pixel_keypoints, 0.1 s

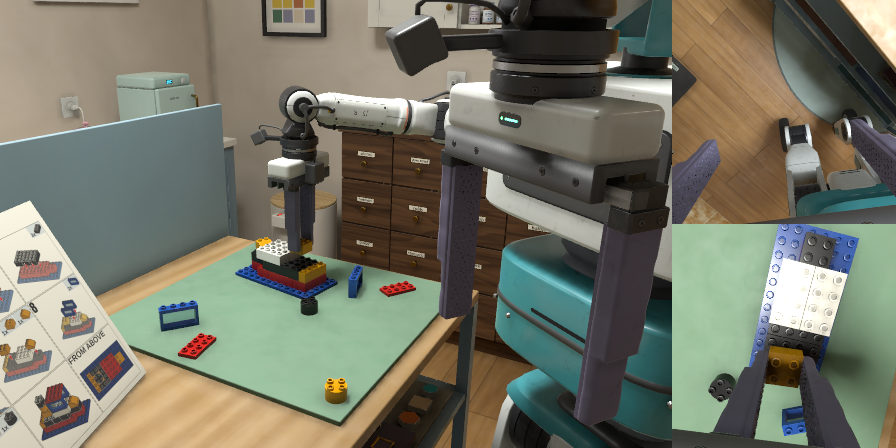R -67 34 1152, -1 95 32, 55 -27 79, 30. L 121 80 407, 0 94 33, -42 -30 86, 128. Base. Camera 1354, 0 -94 -33

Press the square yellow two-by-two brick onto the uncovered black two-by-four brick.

R465434505463527517470522495 L698418500 B500500500
